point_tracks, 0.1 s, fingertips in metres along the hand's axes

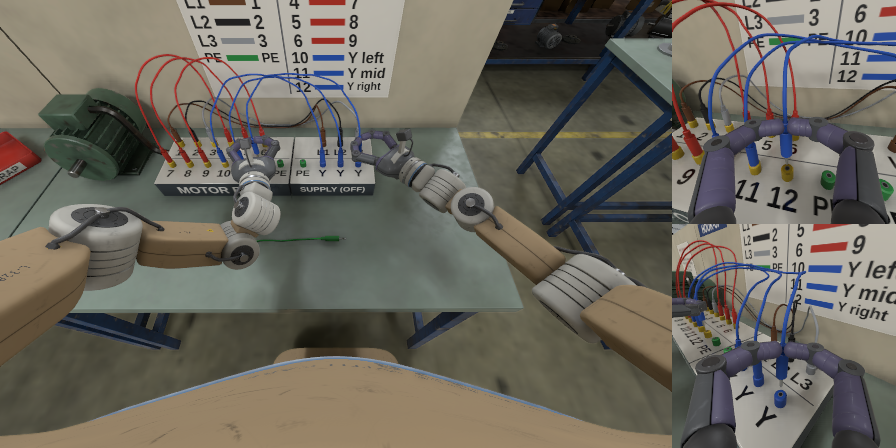R 54 -207 640, -67 -60 43, 74 -56 37, 1, tips 0 -10 130, 0 8 131. L -200 -205 640, -22 -79 57, 98 -18 11, 1, tips 0 11 129, 0 -7 129. Base. Head 0 57. Camera 566, 0 -54 -84
0: (396.5, 161.4, 0.588)
1: (354.5, 138.0, 0.636)
2: (360.8, 134.0, 0.644)
3 thumb: (0.000, -0.010, 0.130)
4 index: (0.000, 0.008, 0.131)
10: (253.1, 171.2, 0.571)
11: (255.5, 136.2, 0.641)
12: (246.6, 137.5, 0.639)
13 thumb: (0.000, 0.011, 0.129)
14 index: (0.000, -0.007, 0.129)
base: (0.000, 0.000, 0.000)
head: (-0.001, 0.999)

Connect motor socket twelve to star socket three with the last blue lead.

0: (396.4, 164.9, 0.595)
1: (355.0, 141.0, 0.642)
2: (360.9, 137.2, 0.649)
3 thumb: (0.000, -0.003, 0.126)
4 index: (0.000, -0.004, 0.124)
10: (253.9, 173.7, 0.580)
11: (256.2, 138.0, 0.647)
12: (247.8, 139.2, 0.645)
13 thumb: (0.000, -0.002, 0.120)
14 index: (0.000, 0.013, 0.116)
